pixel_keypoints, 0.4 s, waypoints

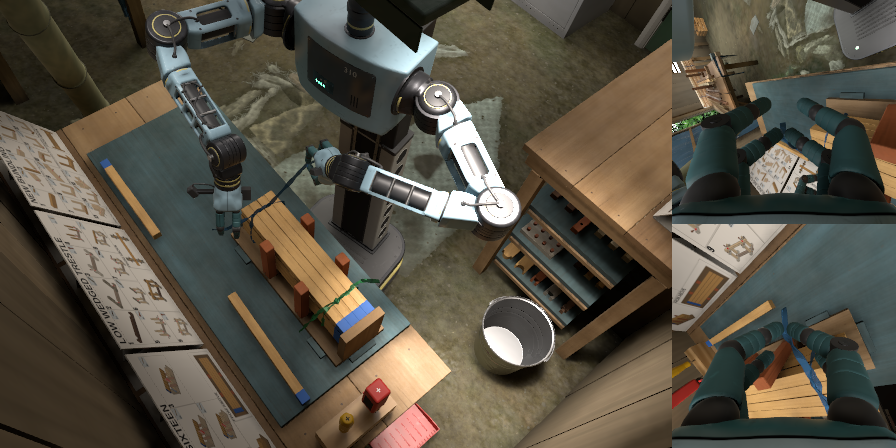R -261 11 1359, -10 77 64, -13 -64 75, 2, tips 19 -7 130, 19 11 129, -19 45 131, -19 -19 131. L -49 -154 1371, -37 -21 91, 21 93 30, 26, tips 18 21 131, 19 -21 131, -19 -8 127, -19 8 128. Base. Camera 1414, 5 -49 -87

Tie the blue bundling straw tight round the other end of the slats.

R392446500393512497393499503t500495500i500506502m500493500r500501500 L497414500481417499477394501i500500500m500513493r500487493 B500500500
